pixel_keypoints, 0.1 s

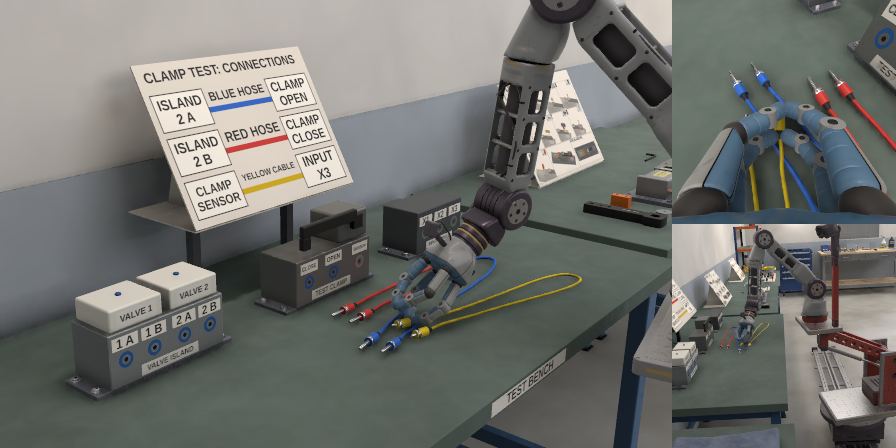R 122 146 1482, -68 72 -15, -47 -27 84, 0, tips 18 -3 146, 18 6 148, -18 3 147, -18 -15 146. Base. Camera 620, 1 -95 -31

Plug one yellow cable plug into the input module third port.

R622525498576601502571595503t500535473i500450454m500454456r500548464 B500500500
